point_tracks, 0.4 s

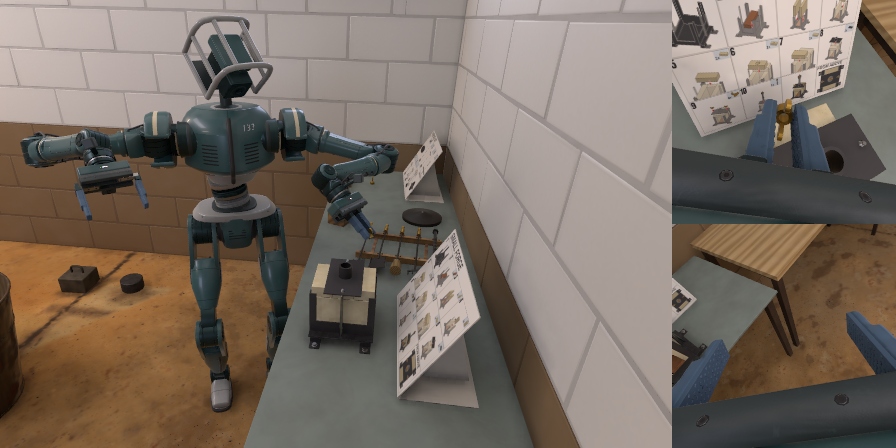R -506 -37 985, 48 79 -37, -81 24 -54, 110. L 90 26 1191, 60 78 -19, -64 32 -69, 15. Base. Camera 826, 2 -90 -44
0: (102.2, 168.4, 1.030)
1: (146.0, 201.1, 1.020)
2: (85.1, 213.5, 0.950)
10: (341.5, 199.4, 1.214)
11: (363.5, 234.5, 1.179)
12: (370.9, 230.3, 1.203)
base: (0.000, 0.000, 0.000)

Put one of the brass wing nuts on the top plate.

0: (102.3, 168.4, 1.030)
1: (146.1, 201.1, 1.020)
2: (85.2, 213.5, 0.950)
10: (337.4, 204.6, 1.164)
11: (362.1, 241.0, 1.164)
12: (364.7, 238.1, 1.181)
